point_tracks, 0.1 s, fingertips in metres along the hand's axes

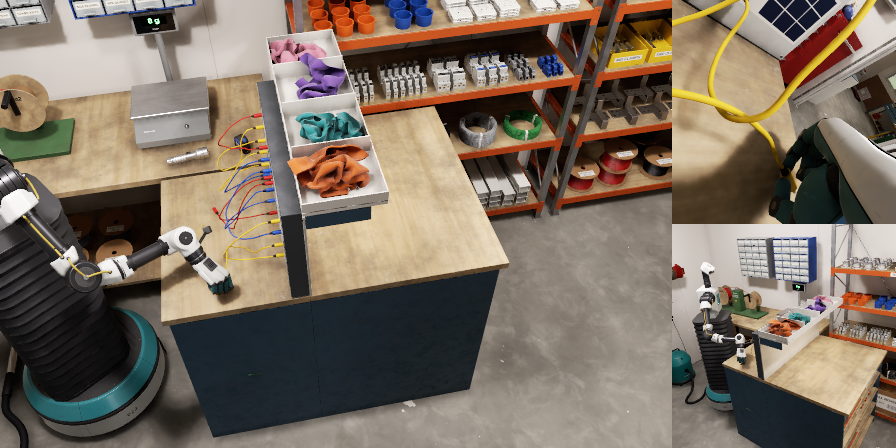R -376 222 2093, 1 81 58, 90 25 -36, 0, tips 18 35 105, 18 58 107, 7 43 71, -10 40 63, -21 39 57. Base. Camera 1691, -3 -68 -73
0: (215.2, 262.6, 2.023)
1: (216.9, 290.4, 2.097)
2: (222.1, 292.2, 2.089)
3 thumb: (0.018, 0.035, 0.105)
4 index: (0.018, 0.058, 0.107)
5 middle: (0.007, 0.043, 0.071)
6 ring: (-0.010, 0.040, 0.063)
7 little: (-0.021, 0.039, 0.057)
base: (0.000, 0.000, 0.000)

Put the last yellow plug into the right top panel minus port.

0: (210.3, 257.0, 2.005)
1: (212.2, 285.7, 2.076)
2: (217.4, 287.3, 2.069)
3 thumb: (0.019, 0.048, 0.099)
4 index: (0.021, 0.045, 0.100)
5 middle: (0.007, 0.043, 0.068)
6 ring: (-0.010, 0.040, 0.060)
7 little: (-0.020, 0.039, 0.054)
